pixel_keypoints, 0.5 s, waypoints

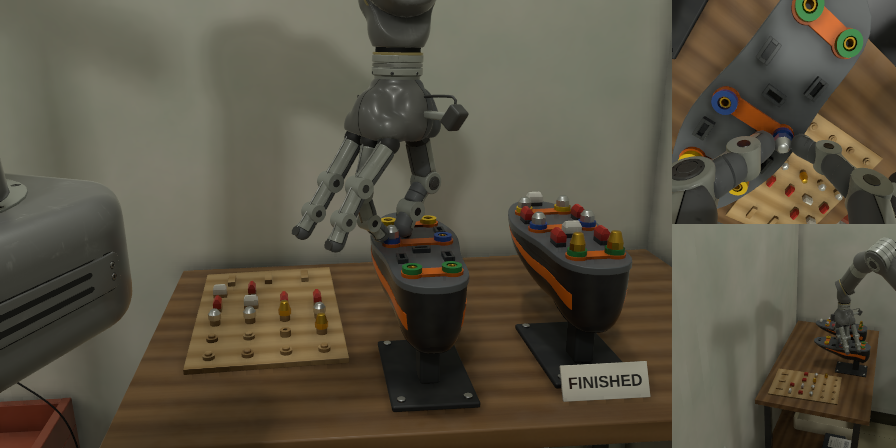R 69 -2 828, -1 97 26, -79 15 -59, 14, tips 0 -20 176, 30 110 167, 0 17 178, -30 112 167. Base. Camera 427, -3 -95 -30

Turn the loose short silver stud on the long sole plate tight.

R558350500566491502542499497t500497500i500507496m500504500r500505496 B500500500
